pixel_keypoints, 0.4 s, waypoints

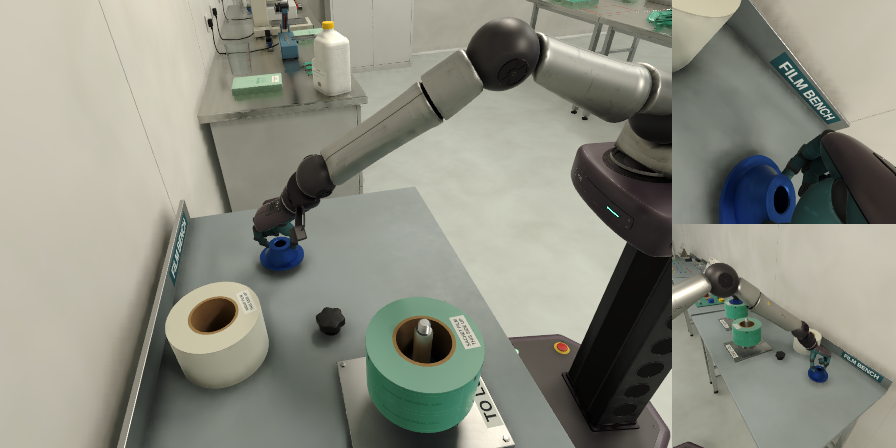R -127 44 933, 10 58 81, -99 -1 13, 27, tips 15 16 124, 14 73 125, 6 44 68, -10 40 60, -21 40 55. Base. Camera 637, -6 -80 -59

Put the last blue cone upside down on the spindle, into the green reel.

R436449552451518516437518514t502530492i505470490m500500495r500501497l500500498 B500500500
